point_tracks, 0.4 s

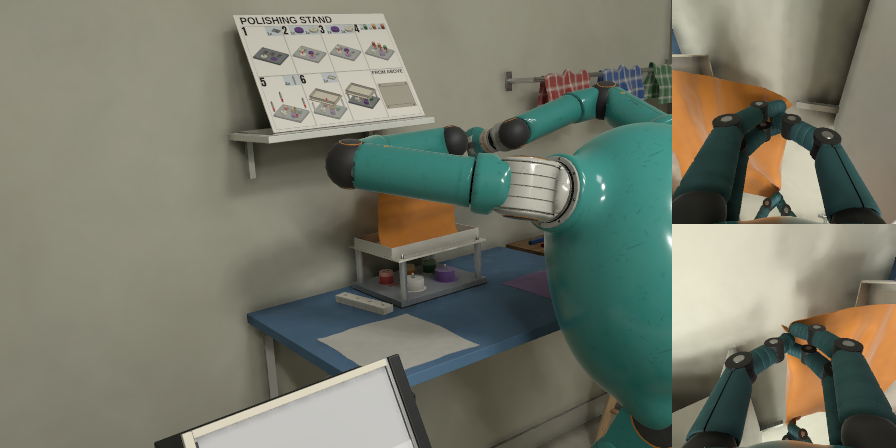R 299 -185 1734, -50 11 86, 20 98 -1, 0, tips 0 3 143, 12 15 146, -12 8 146. L 139 -151 1633, -48 12 87, -20 -98 2, 0, tips 0 -7 141, 12 -6 144, -12 -2 143. Base. Camera 558, -7 -97 -21
0: (479.3, 143.2, 1.630)
1: (447.3, 149.3, 1.734)
2: (448.8, 156.7, 1.734)
3: (0.000, 0.003, 0.143)
4: (0.012, 0.015, 0.146)
5: (-0.012, 0.008, 0.146)
10: (419.5, 152.4, 1.529)
11: (390.0, 158.6, 1.633)
12: (391.5, 166.4, 1.633)
13: (0.000, -0.007, 0.141)
14: (0.012, -0.006, 0.144)
15: (-0.012, -0.002, 0.143)
base: (0.000, 0.000, 0.000)

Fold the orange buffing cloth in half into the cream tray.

0: (483.7, 140.9, 1.615)
1: (451.2, 145.3, 1.718)
2: (452.5, 152.8, 1.719)
3: (0.000, 0.008, 0.141)
4: (0.012, 0.010, 0.145)
5: (-0.012, 0.002, 0.144)
10: (425.2, 150.0, 1.509)
11: (394.7, 154.2, 1.613)
12: (396.2, 162.2, 1.614)
13: (0.000, -0.024, 0.129)
14: (0.012, 0.008, 0.137)
15: (-0.012, 0.009, 0.137)
